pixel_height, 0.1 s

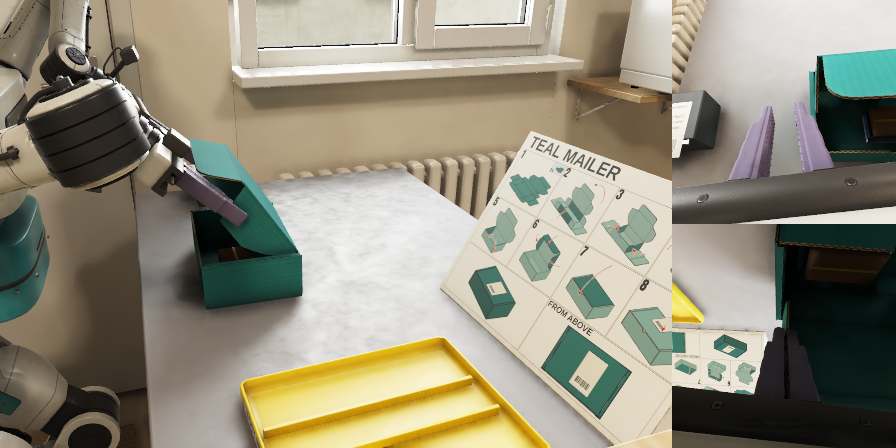R -154 346 849, 70 68 19, -22 -4 97, 2. L -276 316 1085, 67 66 34, 41 5 -91, 24. Base. Camera 500, 0 39 92, 100 0 0

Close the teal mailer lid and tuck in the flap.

R236214153500500500498 L196132217496500512506 B500500500
